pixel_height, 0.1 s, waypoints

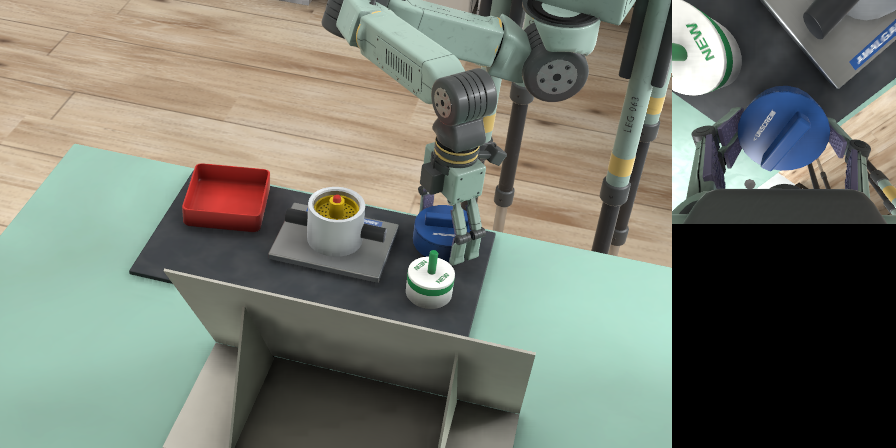R 212 1081 1292, 0 100 0, -48 0 88, 95. Camera 1114, 3 64 77, 100 -4 0

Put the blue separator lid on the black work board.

R443238023499500500491
